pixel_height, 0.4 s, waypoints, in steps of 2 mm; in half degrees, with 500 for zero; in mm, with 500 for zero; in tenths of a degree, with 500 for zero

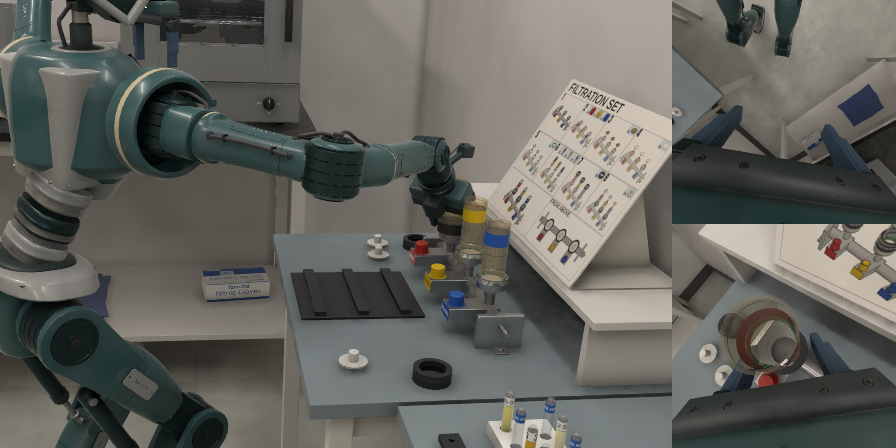R 255 521 1511, 36 79 50, 81 0 -58, 70. L -375 272 1789, 0 100 0, -72 0 69, 110. Base. Camera 1391, 2 33 94, 100 -5 0

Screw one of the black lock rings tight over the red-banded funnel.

R452223435500500500482 L155057560 B500500500
